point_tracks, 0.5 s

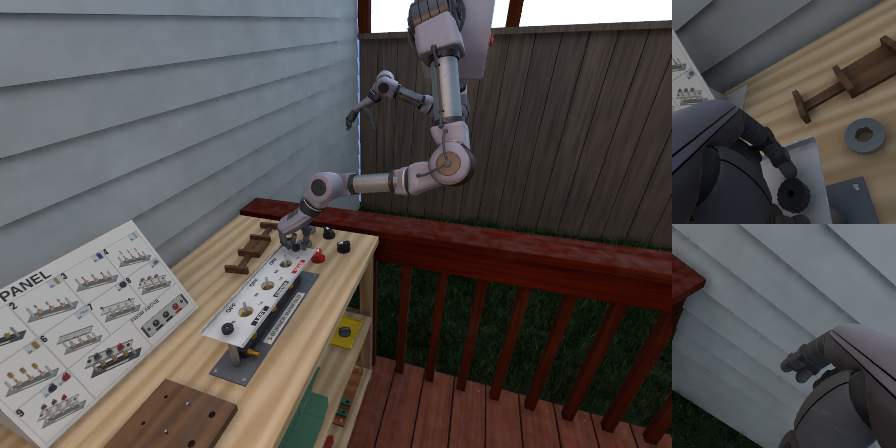R 111 -435 1578, 5 87 49, -93 -14 33, 96, tips 15 -12 123, 26 105 124, 5 106 125, -16 106 122, -40 102 103. L -119 66 1028, 6 86 50, 100 -3 -7, 18, tips 15 -23 124, 22 -69 126, 5 -43 74, -11 -40 66, -27 -38 59. Base. Camera 686, -4 -87 -49
0: (359.2, 99.2, 1.519)
1: (372.0, 127.5, 1.558)
2: (347.5, 126.4, 1.597)
3: (0.015, -0.012, 0.123)
4: (0.026, 0.105, 0.124)
5: (0.005, 0.106, 0.125)
6: (-0.016, 0.106, 0.122)
7: (-0.040, 0.102, 0.103)
10: (289.4, 209.6, 0.968)
11: (300.9, 245.4, 1.027)
12: (288.2, 245.7, 1.030)
13: (0.015, -0.023, 0.124)
14: (0.022, -0.069, 0.126)
15: (0.005, -0.043, 0.074)
16: (-0.011, -0.040, 0.066)
17: (-0.027, -0.038, 0.059)
base: (0.000, 0.000, 0.000)

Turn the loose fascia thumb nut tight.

10: (291.0, 209.0, 0.969)
11: (299.1, 242.0, 1.043)
12: (292.2, 248.5, 1.014)
13: (0.015, -0.024, 0.124)
